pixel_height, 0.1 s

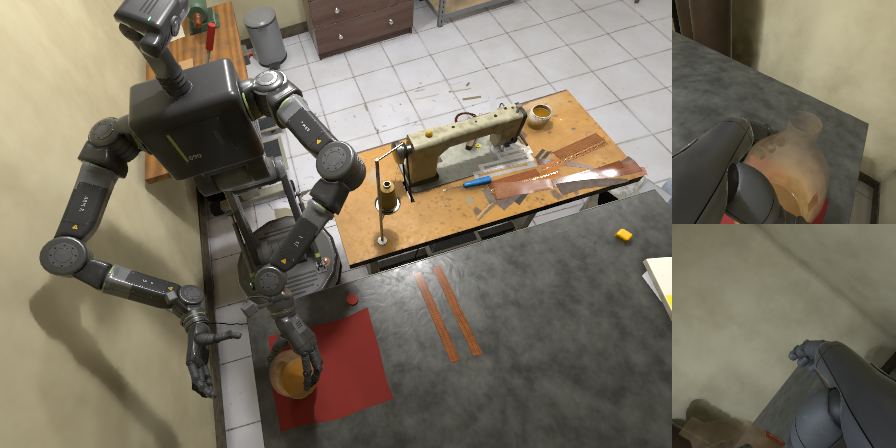R -388 874 142, 93 -7 -36, -36 -3 -93, 96, tips 15 -22 117, 21 115 118, 4 116 120, -13 117 116, -28 114 96. L -234 886 121, -34 67 -66, -89 0 46, 89, tips 15 4 125, 21 -100 125, 4 -101 125, -13 -99 122, -27 -96 107. Camera 1039, -12 86 49, 99 14 0

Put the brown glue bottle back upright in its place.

R224363165t500500500i500500499m500500500l500501500 L288372156500500500485t501457498i499524503m500516500r500504501l500498500
